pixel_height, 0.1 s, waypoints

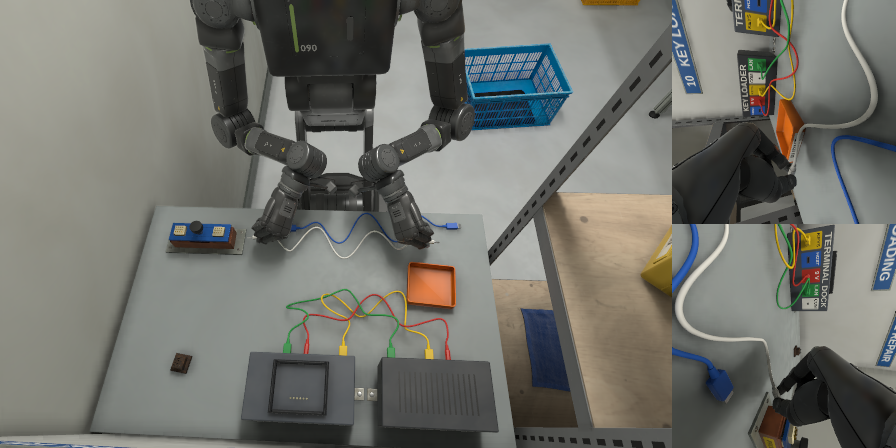R -205 853 414, -73 68 -9, 9 -4 -100, 0, tips 14 36 125, 16 55 127, 6 44 68, -10 41 61, -22 40 55. L 193 853 396, 72 68 -12, 14 3 99, 0, tips 15 -34 125, 16 -54 126, 6 -44 68, -10 -41 60, -22 -40 55. Base. Camera 901, -2 89 46, 100 3 0

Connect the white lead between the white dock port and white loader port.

R260245079500466500500t501507498i501493498m500500500r500500499l500500500 L423250079500535499501t501491498i500502499m500500499r500500500l500500500 B500500500
